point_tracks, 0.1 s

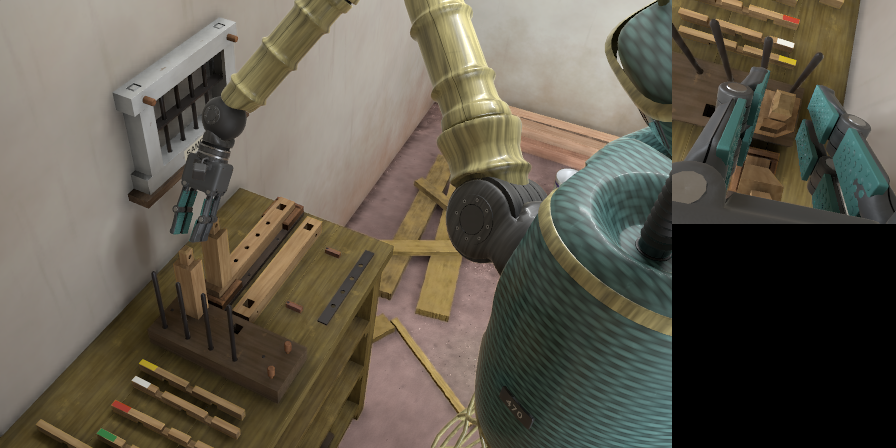R -291 10 1323, -31 94 13, -89 -34 30, 34. Base. Camera 1214, 4 -72 -69
0: (207.0, 171.0, 1.307)
1: (201.0, 232.6, 1.315)
2: (178.7, 223.3, 1.331)
base: (0.000, 0.000, 0.000)

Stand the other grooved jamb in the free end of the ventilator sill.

0: (205.8, 173.3, 1.309)
1: (199.9, 234.8, 1.316)
2: (177.5, 225.5, 1.333)
